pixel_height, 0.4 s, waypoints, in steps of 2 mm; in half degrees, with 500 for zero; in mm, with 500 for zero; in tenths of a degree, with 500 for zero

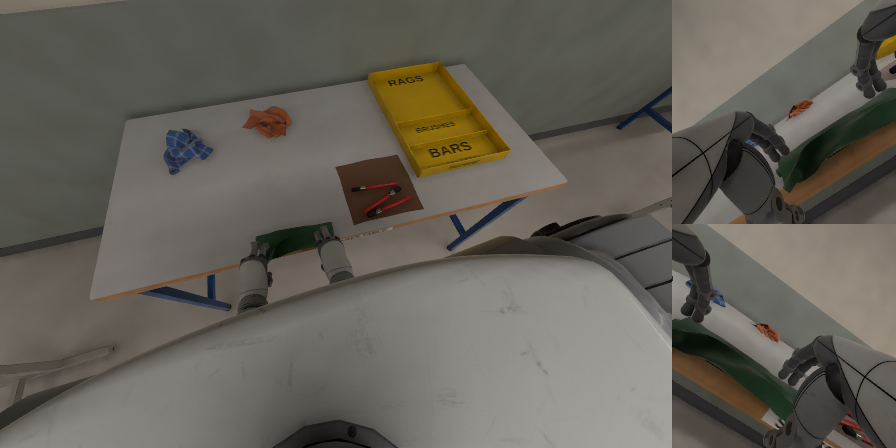R -36 637 231, -16 85 50, -21 -53 82, 66, tips 12 10 134, 26 91 135, 7 92 135, -11 43 71. L -202 638 189, -9 85 52, 21 53 -82, 65, tips 12 -10 134, 25 -91 135, 7 -92 136, -11 -44 71. Base. Camera 1463, 0 90 44, 100 0 0

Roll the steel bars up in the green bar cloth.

R324254423484500496501t500500500i499500500m500501500r500500500 L266267423484500496501t500500500i500500500m500500500r500500500
